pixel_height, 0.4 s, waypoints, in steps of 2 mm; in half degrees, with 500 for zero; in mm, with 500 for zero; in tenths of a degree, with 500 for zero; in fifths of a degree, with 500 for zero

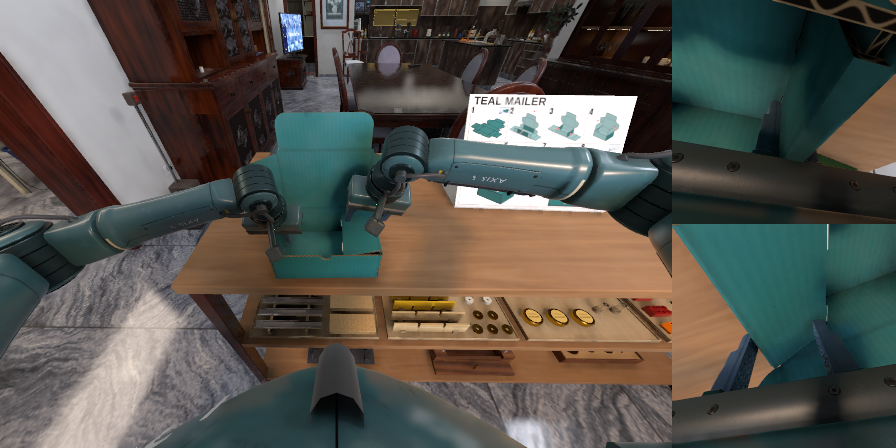R 63 328 388, -16 90 40, -98 -18 0, 60. L -126 385 384, 0 91 41, -100 0 -1, 9. Base. Head 0 42. Camera 1224, 0 67 75, 100 0 0

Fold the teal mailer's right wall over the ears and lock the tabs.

R363226434499500484500 L284239415500502500497 B500500500
